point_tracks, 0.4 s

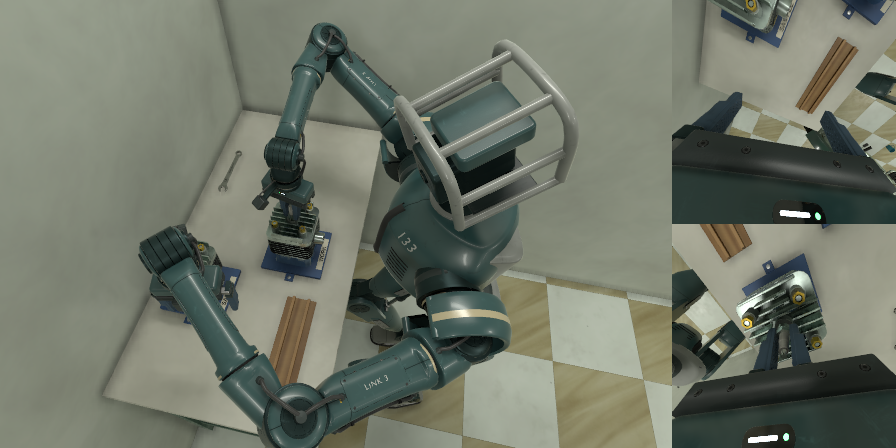R -109 -28 992, -1 54 84, -91 -35 22, 17. L -256 154 777, -2 54 84, 100 -1 2, 110. Base. Camera 1016, 1 -54 -84
0: (286.2, 180.9, 0.891)
1: (297.5, 214.2, 0.988)
2: (284.2, 209.0, 0.996)
10: (183.4, 276.1, 0.676)
11: (236.0, 302.6, 0.778)
12: (168.0, 303.3, 0.775)
base: (0.000, 0.000, 0.000)

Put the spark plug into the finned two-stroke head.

0: (286.4, 181.4, 0.891)
1: (291.7, 216.9, 0.984)
2: (289.9, 207.1, 0.999)
10: (183.3, 276.3, 0.676)
11: (236.0, 302.7, 0.778)
12: (168.0, 303.5, 0.775)
